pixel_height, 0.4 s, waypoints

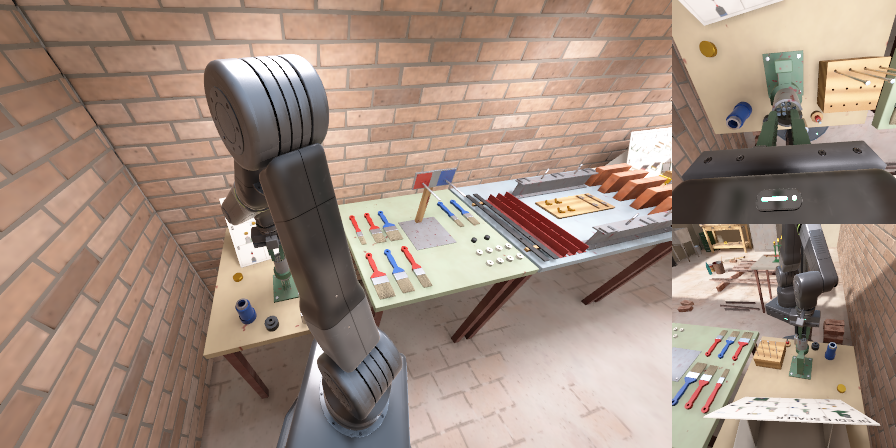R -191 563 485, 1 100 -1, 97 -1 25, 18. Base. Camera 768, 0 66 75, 100 0 0

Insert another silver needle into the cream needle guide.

R279248230500500500500 B500500500
